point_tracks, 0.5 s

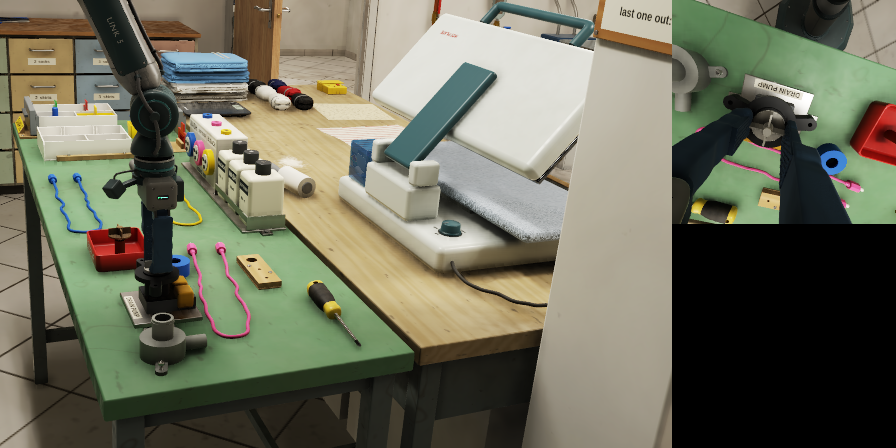R -301 55 1390, -7 94 35, -40 -35 85, 40. Base. Camera 640, 8 -94 -35
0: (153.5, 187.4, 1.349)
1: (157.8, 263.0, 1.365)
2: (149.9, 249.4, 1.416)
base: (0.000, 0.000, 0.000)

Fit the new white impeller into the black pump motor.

0: (153.8, 188.7, 1.350)
1: (159.1, 266.1, 1.359)
2: (149.2, 249.0, 1.423)
